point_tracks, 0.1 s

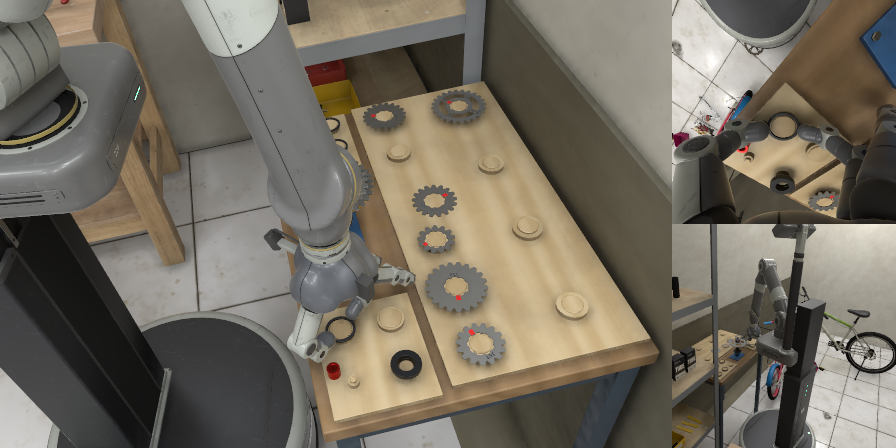R 7 147 892, 11 68 72, 63 -61 48, 34, tips 0 -30 157, 30 120 161, 0 27 159, -30 121 160. Base. Camera 1567, -11 -68 -73
0: (330.4, 274.3, 0.805)
1: (327.8, 341.3, 0.879)
2: (351.9, 314.6, 0.905)
3: (0.000, -0.030, 0.157)
4: (0.030, 0.120, 0.161)
5: (0.000, 0.027, 0.159)
6: (-0.030, 0.121, 0.160)
base: (0.000, 0.000, 0.000)

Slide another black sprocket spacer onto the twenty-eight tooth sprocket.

0: (329.9, 271.4, 0.801)
1: (330.9, 335.0, 0.878)
2: (348.2, 315.9, 0.897)
3: (0.000, -0.026, 0.156)
4: (0.030, 0.112, 0.167)
5: (0.000, 0.024, 0.159)
6: (-0.030, 0.113, 0.166)
